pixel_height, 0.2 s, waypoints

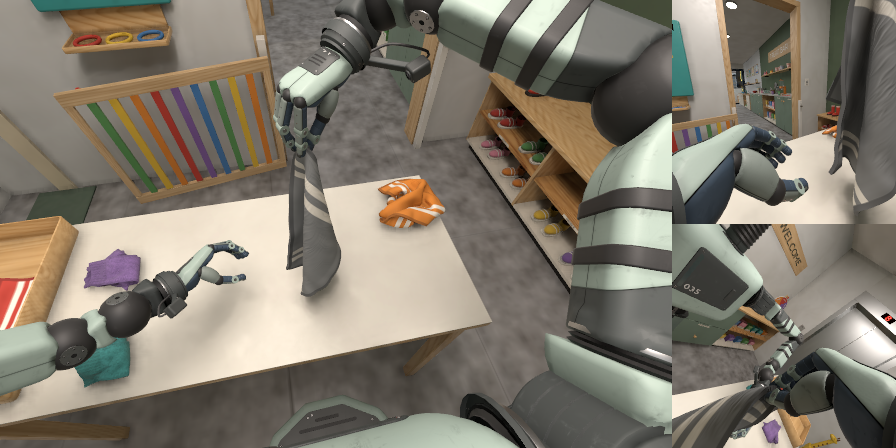R -46 263 317, -25 94 -23, -68 -34 -65, 0, tips 15 30 105, 18 43 106, 2 40 106, -10 38 102. L -190 539 287, 78 60 19, 4 25 -97, 33, tips 13 -17 104, 18 -62 105, 3 -62 105, -10 -63 102. Base. Head -12 54. Camera 691, 0 81 59, 100 0 0

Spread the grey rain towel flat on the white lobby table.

R300145427500500500501t502533483i498480490m502491494r500500500 L247265146495488488499t500500500i500499500m500500500r500500500 B500500500
